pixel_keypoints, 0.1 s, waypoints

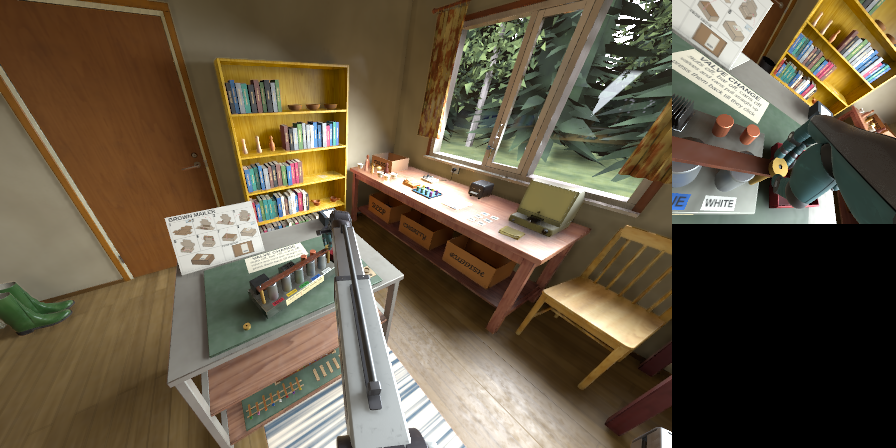R -39 104 1070, 1 86 51, -37 -47 80, 17, tips 12 31 122, 24 63 122, 7 63 122, -8 28 65, -17 31 56. Base. Camera 798, 0 -86 -51

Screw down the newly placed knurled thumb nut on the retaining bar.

R490499501491532506491529495t511524490i498491497m499488495r500500498l500500501 B500500500
